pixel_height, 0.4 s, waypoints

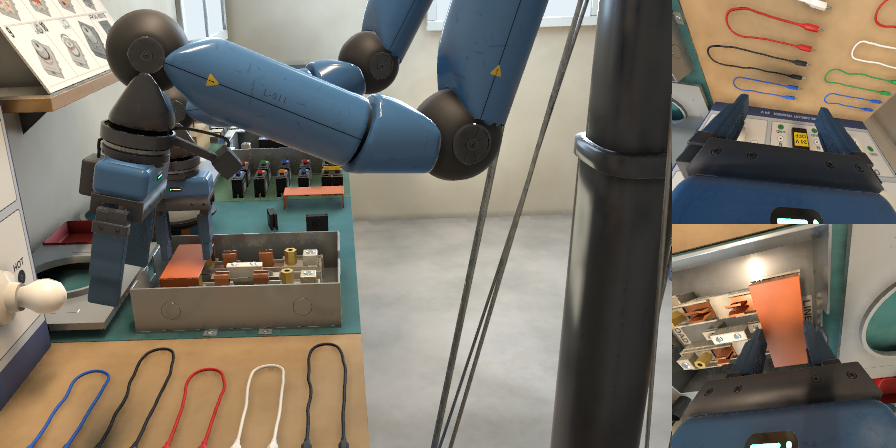R -246 388 955, 0 100 0, -100 0 -1, 53. L -229 273 618, -24 97 -5, 2 -5 -100, 94. Base. Camera 475, -1 35 94, 100 3 0

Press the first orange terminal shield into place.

R186251084500501499487 L120271203500500500500 B500500500
